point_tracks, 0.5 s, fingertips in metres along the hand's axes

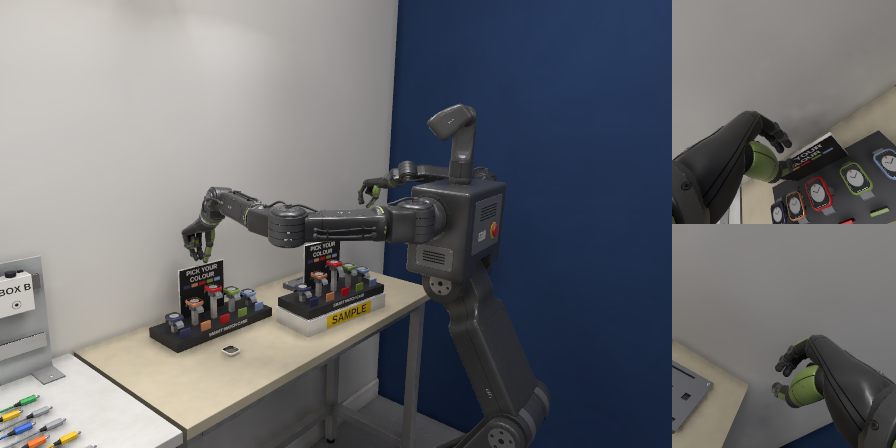R 116 -83 1967, -33 84 43, -73 -52 45, 16, tips 15 31 125, 24 62 125, 6 62 125, -10 40 66, -22 39 59. L -398 98 1485, -5 97 24, 77 19 -60, 15, tips 14 -32 125, 22 -63 126, 4 -62 125, -10 -42 58, -21 -41 52. Base. Camera 657, 3 -97 -23
0: (375.3, 175.4, 1.915)
1: (367.7, 204.3, 1.959)
2: (360.8, 199.8, 1.975)
3 thumb: (0.015, 0.031, 0.125)
4 index: (0.024, 0.062, 0.125)
5 middle: (0.006, 0.062, 0.125)
6 ring: (-0.010, 0.040, 0.066)
7 little: (-0.022, 0.039, 0.059)
10: (200.9, 216.8, 1.456)
11: (205.1, 257.3, 1.474)
12: (197.9, 254.6, 1.495)
13 thumb: (0.014, -0.032, 0.125)
14 index: (0.022, -0.063, 0.126)
15 middle: (0.004, -0.062, 0.125)
16 ring: (-0.010, -0.042, 0.058)
17 little: (-0.021, -0.041, 0.052)
base: (0.000, 0.000, 0.000)

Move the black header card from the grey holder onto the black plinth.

0: (375.5, 175.3, 1.914)
1: (367.9, 204.3, 1.958)
2: (361.0, 199.7, 1.974)
7 little: (-0.021, 0.039, 0.060)
10: (231.6, 204.5, 1.440)
11: (233.6, 246.3, 1.464)
12: (219.2, 237.6, 1.499)
13 thumb: (0.015, -0.016, 0.125)
14 index: (0.023, -0.078, 0.126)
15 middle: (0.007, -0.078, 0.125)
16 ring: (-0.010, -0.040, 0.066)
17 little: (-0.021, -0.039, 0.059)
